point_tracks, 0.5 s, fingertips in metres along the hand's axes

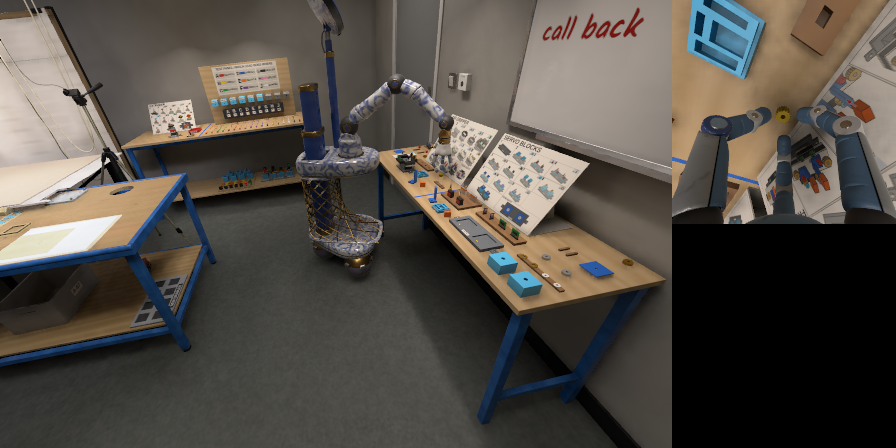R 585 -302 1580, 10 84 53, 98 -17 8, 34, tips 0 -25 147, 22 13 147, -22 13 146. Base. Camera 1392, -9 -84 -53
0: (442.7, 147.3, 1.516)
1: (435.8, 169.3, 1.578)
2: (445.2, 167.8, 1.582)
3 thumb: (0.000, -0.025, 0.147)
4 index: (0.022, 0.013, 0.147)
5 middle: (-0.022, 0.013, 0.146)
base: (0.000, 0.000, 0.000)

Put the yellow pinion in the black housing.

0: (442.2, 151.1, 1.526)
1: (438.3, 172.4, 1.589)
2: (441.9, 171.8, 1.591)
3 thumb: (0.000, -0.013, 0.147)
4 index: (0.011, 0.006, 0.147)
5 middle: (-0.013, 0.007, 0.147)
